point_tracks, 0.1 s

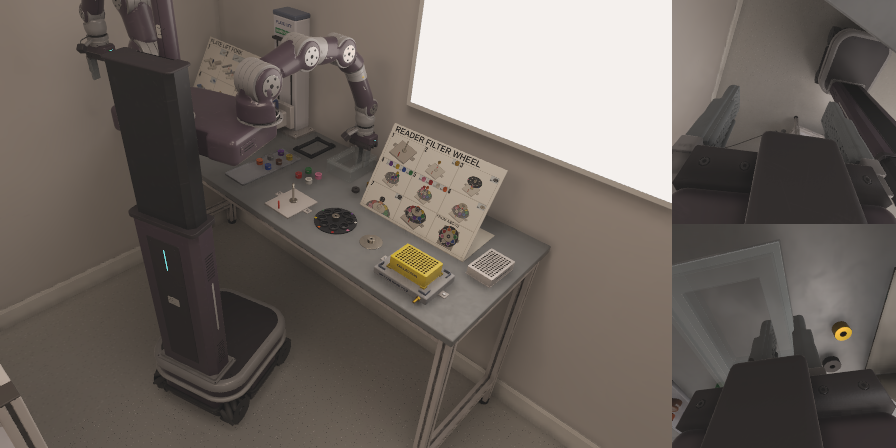R 97 -232 1931, -4 80 60, 76 41 -51, 22. L -809 -514 1826, -4 80 59, 89 29 -34, 94. Base. Camera 1014, 4 -80 -59
0: (363.2, 131.9, 1.860)
1: (356.6, 159.1, 1.942)
2: (365.4, 163.0, 1.921)
10: (98.3, 43.2, 1.755)
11: (118.2, 80.8, 1.807)
12: (94.1, 74.3, 1.845)
base: (0.000, 0.000, 0.000)

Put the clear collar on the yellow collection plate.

0: (363.2, 130.8, 1.857)
1: (358.9, 159.0, 1.934)
2: (363.1, 160.9, 1.924)
10: (98.3, 43.2, 1.755)
11: (118.2, 80.8, 1.807)
12: (94.2, 74.3, 1.845)
